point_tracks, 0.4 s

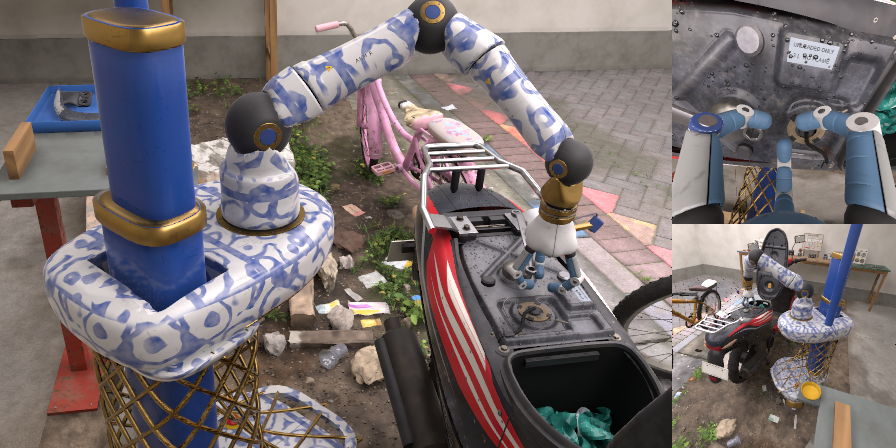R 369 111 1208, -2 84 54, -18 53 -83, 30, tips 0 -24 134, 19 11 132, -19 11 133. Base. Camera 705, 3 -87 -49
0: (551.7, 229.1, 1.143)
1: (537.4, 276.1, 1.229)
2: (539.5, 292.7, 1.188)
3: (0.000, -0.024, 0.134)
4: (0.019, 0.011, 0.132)
5: (-0.019, 0.011, 0.133)
base: (0.000, 0.000, 0.000)

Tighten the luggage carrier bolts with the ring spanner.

0: (542.3, 229.3, 1.142)
1: (528.6, 278.7, 1.222)
2: (530.4, 290.3, 1.193)
3: (0.000, -0.016, 0.130)
4: (0.020, 0.011, 0.132)
5: (-0.020, 0.011, 0.133)
